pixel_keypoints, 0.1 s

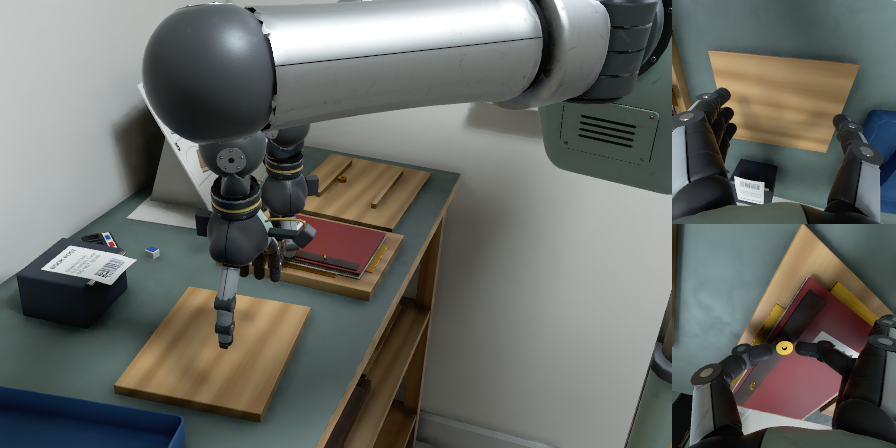R -92 40 1255, -6 85 53, -30 -52 80, 23, tips 0 -21 129, 23 100 132, 0 19 131, -23 103 129. L -122 101 976, -2 82 57, -23 55 -80, 118, tips 0 69 145, 23 -67 147, 0 -67 147, -23 -67 147. Base. Camera 654, 5 -89 -46

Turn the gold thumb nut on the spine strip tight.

R446442499447543501442525498t500503500i500504496m500497500r500500500 L402501500388666498423564502t500500500i500500500m500500500r500500500
